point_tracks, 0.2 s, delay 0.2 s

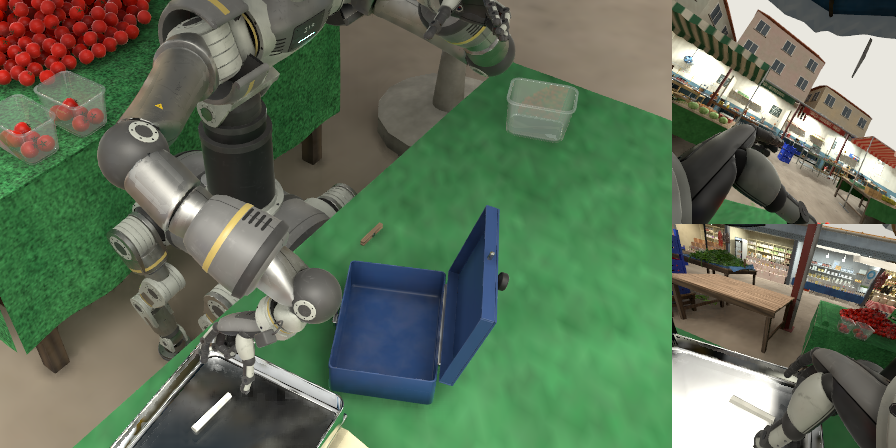R -162 211 1119, -28 89 36, -79 -43 44, 48, tips 13 -3 104, 13 78 104, 5 36 63, -8 33 56, -18 32 50. L 178 -273 1086, -27 76 -59, -89 3 45, 81, tips 13 10 103, 18 -89 104, 3 -89 105, -11 -90 102, -24 -88 86. Camera 1129, 0 -72 -69
0: (242.6, 298.6, 1.076)
1: (239.9, 381.8, 1.104)
2: (205.8, 357.8, 1.134)
3: (0.013, -0.003, 0.104)
4: (0.013, 0.078, 0.104)
5: (0.005, 0.036, 0.063)
6: (-0.008, 0.033, 0.056)
7: (-0.018, 0.032, 0.050)
10: (476.6, -21.9, 1.156)
11: (428.4, 32.6, 1.108)
12: (497.9, 22.2, 1.063)
13: (0.013, 0.010, 0.103)
14: (0.018, -0.089, 0.104)
15: (0.003, -0.089, 0.105)
16: (-0.011, -0.090, 0.102)
17: (-0.024, -0.088, 0.086)

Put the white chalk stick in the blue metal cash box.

0: (232.0, 327.4, 1.087)
1: (223.7, 405.1, 1.120)
2: (201.6, 389.0, 1.140)
3: (0.013, 0.014, 0.091)
4: (0.014, 0.062, 0.091)
6: (-0.009, 0.033, 0.056)
7: (-0.018, 0.033, 0.050)
10: (476.4, -22.2, 1.156)
11: (428.2, 32.3, 1.108)
12: (497.7, 21.8, 1.063)
